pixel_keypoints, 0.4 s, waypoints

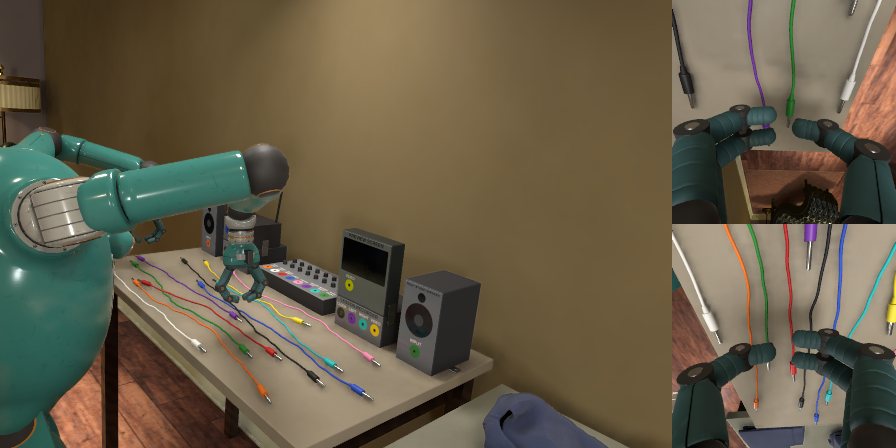R -227 188 1216, -1 99 13, 78 -7 63, 14, tips 0 -16 129, 12 15 131, -12 15 131. L -619 61 1622, -20 93 30, -74 6 -67, 14, tips 0 16 129, 12 -15 130, -12 -15 131. Base. Camera 554, 9 -97 -22

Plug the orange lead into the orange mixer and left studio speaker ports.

R418569384412651386424649382t500500500i500500500m500500500 L313484431303541430317539435t500500501i500500500m500499500 B500500500
